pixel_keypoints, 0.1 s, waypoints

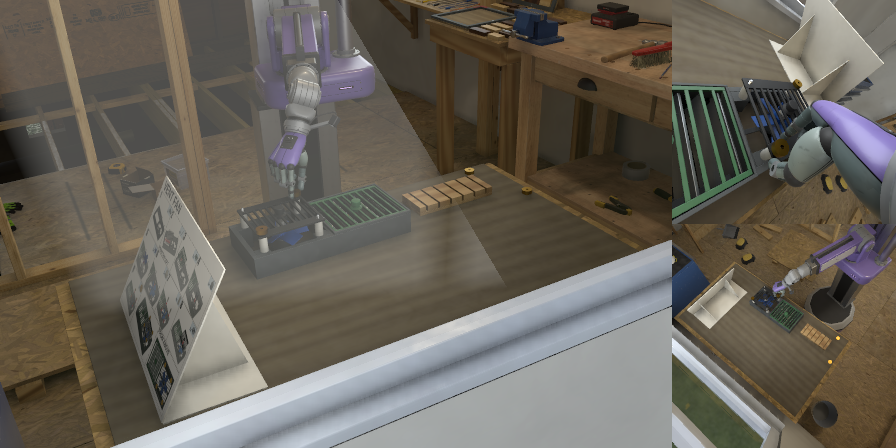R -97 -83 1734, 8 87 48, -45 46 -76, 15, tips 15 24 122, 15 71 123, 6 36 87, -8 32 78, -18 32 70. Base. Camera 870, -7 -88 -48

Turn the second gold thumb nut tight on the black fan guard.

R453379500462444498456451502t500502500i500495499m500500500r500499499l500500501 B500500501
